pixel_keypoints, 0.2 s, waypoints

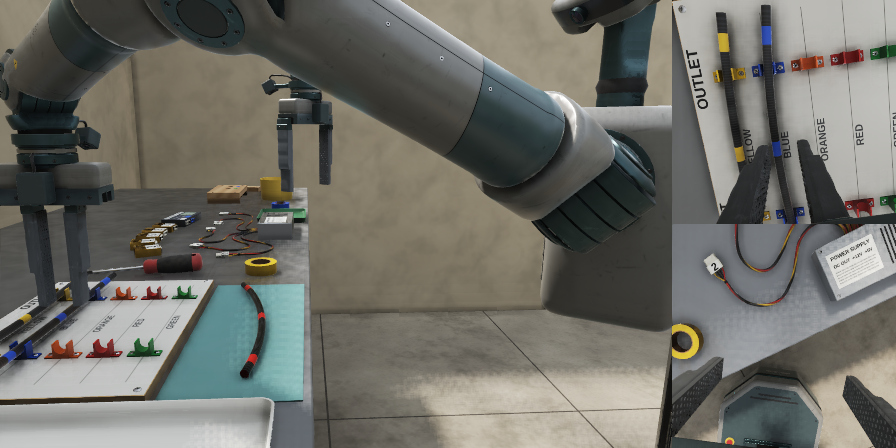R -60 -87 999, 0 98 20, 51 -17 84, 128. L -346 90 609, 0 98 20, 100 -1 7, 30. Camera 263, 0 -98 -20

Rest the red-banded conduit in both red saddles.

R470349500449442500489431500 L262433505290573506250574504
